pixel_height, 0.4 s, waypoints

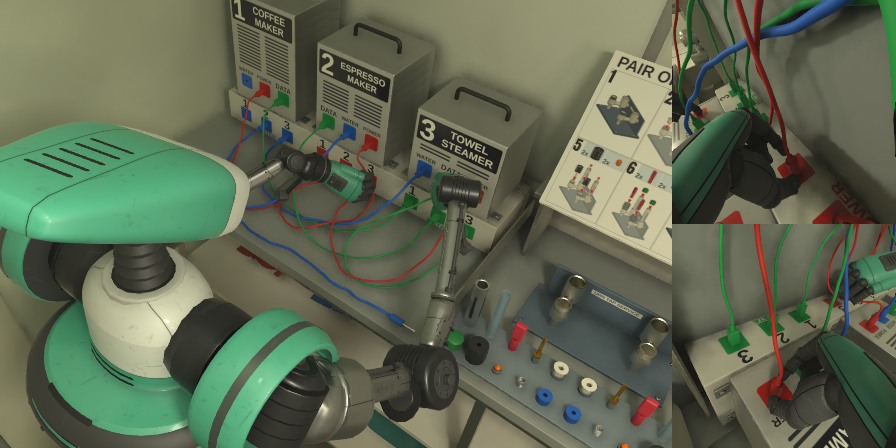R 314 838 927, 72 41 57, -69 55 47, 10, tips 16 29 124, 16 65 126, 6 44 65, -11 42 57, -22 41 52. L 105 941 1081, 55 41 72, -68 -27 68, 14, tips 15 -27 124, 15 -67 125, 6 -44 72, -10 -41 63, -22 -39 59. Base. Camera 983, 3 71 71, 100 -4 0

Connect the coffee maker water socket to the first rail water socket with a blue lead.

R467196147500500500502t499498500i500500500m500499506r501497507l501498506 L363182044500500500499t500500500i500501500m500500502r500501502l500500501 B500500500
